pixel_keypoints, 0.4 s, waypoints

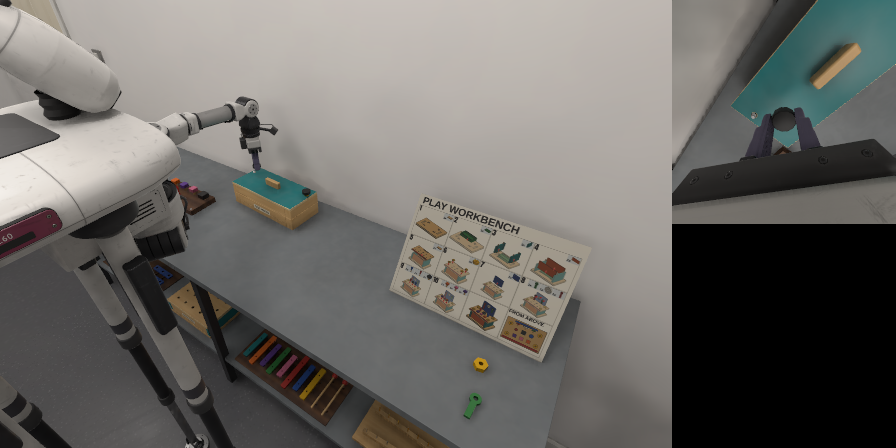R -307 -229 1427, 3 81 59, 31 55 -77, 30. Base. Camera 1651, -3 -80 -61

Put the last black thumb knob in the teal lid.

R411362532414401526417407535
